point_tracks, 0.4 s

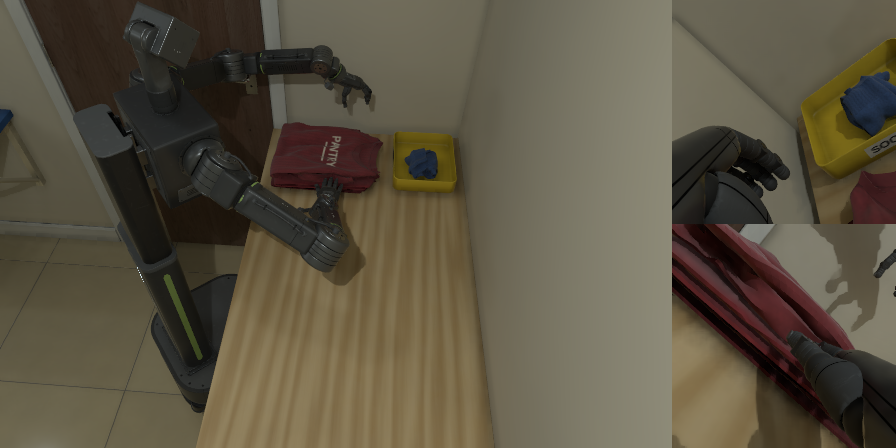R -33 -64 1710, 3 39 92, 11 -92 38, 25, tips 46 87 63, 22 121 81, 4 129 85, -15 122 81, -33 102 74. L 69 -411 1761, 9 63 77, -98 18 -3, 61, tips 13 -2 104, 18 -76 106, 3 -76 105, -11 -77 103, -23 -78 91. Base. Camera 1265, 1 -65 -76
0: (323.3, 187.2, 1.599)
1: (324.2, 209.8, 1.701)
2: (325.8, 197.5, 1.719)
3: (0.046, 0.087, 0.063)
4: (0.022, 0.121, 0.081)
5: (0.004, 0.129, 0.085)
6: (-0.015, 0.122, 0.081)
7: (-0.033, 0.102, 0.074)
10: (352.9, 71.3, 1.669)
11: (343.5, 103.8, 1.760)
12: (367.1, 99.5, 1.763)
13: (0.013, -0.002, 0.104)
14: (0.018, -0.076, 0.106)
15: (0.003, -0.076, 0.105)
16: (-0.011, -0.077, 0.103)
17: (-0.023, -0.078, 0.091)
base: (0.000, 0.000, 0.000)

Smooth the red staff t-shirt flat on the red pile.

0: (323.6, 184.6, 1.611)
1: (324.6, 207.1, 1.713)
2: (326.2, 194.9, 1.730)
3: (0.047, 0.088, 0.062)
4: (0.022, 0.120, 0.082)
5: (0.004, 0.129, 0.086)
6: (-0.015, 0.124, 0.080)
7: (-0.034, 0.103, 0.072)
10: (352.9, 71.3, 1.669)
11: (343.5, 103.8, 1.760)
12: (367.1, 99.6, 1.763)
13: (0.013, -0.003, 0.104)
16: (-0.011, -0.076, 0.103)
